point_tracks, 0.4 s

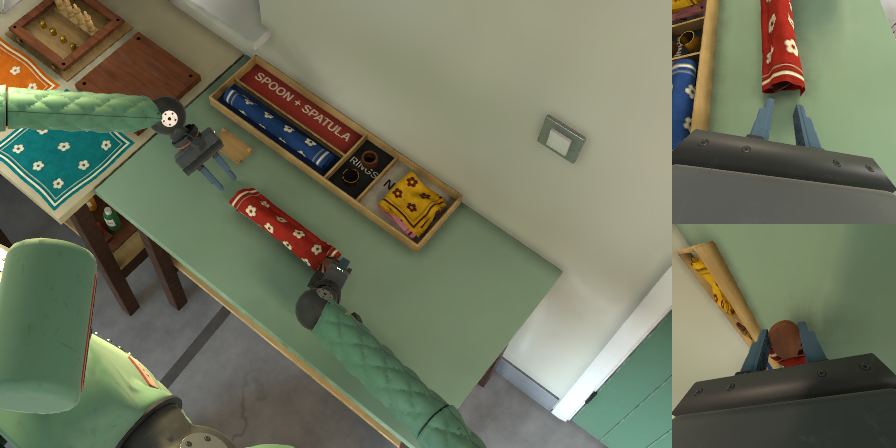R 8 108 1947, 23 -32 92, -44 81 40, 40. L -263 -104 2036, 59 68 43, -77 64 3, 28. Base. Camera 1809, 0 -47 -88
0: (325.9, 291.5, 1.837)
1: (344.5, 260.1, 1.935)
2: (333.0, 280.7, 1.959)
10: (191.1, 142.9, 1.984)
11: (216.7, 186.0, 2.037)
12: (232.2, 172.9, 2.035)
base: (0.000, 0.000, 0.000)

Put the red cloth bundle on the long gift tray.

0: (326.0, 291.6, 1.837)
1: (340.8, 267.0, 1.943)
2: (336.8, 274.0, 1.951)
10: (189.0, 145.6, 2.004)
11: (217.7, 188.1, 2.042)
12: (230.8, 174.6, 2.050)
